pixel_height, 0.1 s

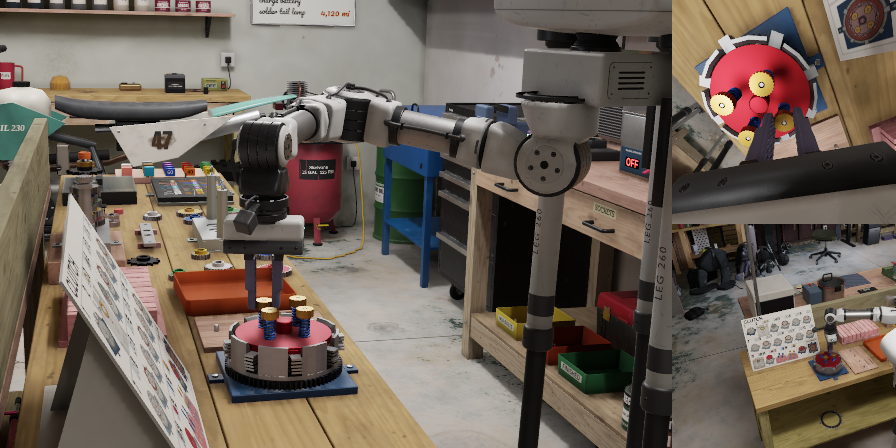R -94 403 1310, 1 100 0, -100 1 0, 23. Base. Camera 511, 1 22 98, 100 -2 0

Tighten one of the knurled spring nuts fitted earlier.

R262299108501501500514 B500500500
